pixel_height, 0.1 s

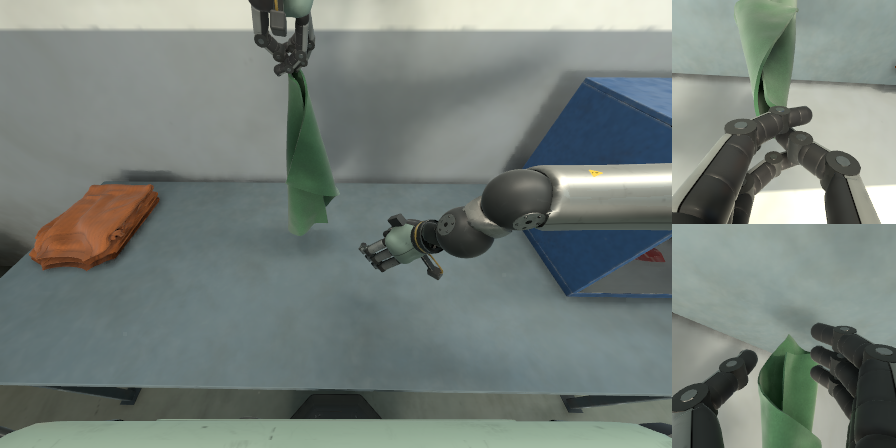R 105 451 341, -37 78 50, -67 15 -73, 49, tips 0 -34 145, 23 33 146, 0 33 146, -23 33 147. L -84 115 486, -10 89 44, -99 -10 -3, 0, tips 0 1 142, 23 14 139, 0 -12 149, -23 12 139. Base. Head 0 48. Camera 679, 0 75 67, 100 0 0

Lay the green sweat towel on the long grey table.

R376242229502505505501t500500500i500500500m500501500r500500500 L287060562498489492500t500479485i500500500m500525489r500500500 B500500500 E500499
